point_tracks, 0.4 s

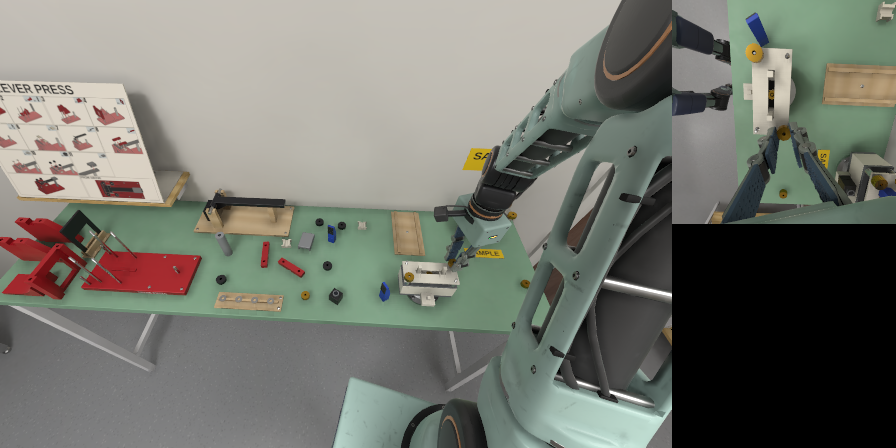R 289 87 694, 0 64 77, -25 -75 62, 20. Base. Camera 712, 0 -64 -77
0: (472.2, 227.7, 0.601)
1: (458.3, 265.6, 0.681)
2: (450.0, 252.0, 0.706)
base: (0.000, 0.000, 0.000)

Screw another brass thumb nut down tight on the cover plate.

0: (472.2, 227.6, 0.601)
1: (450.6, 263.5, 0.685)
2: (457.6, 253.8, 0.703)
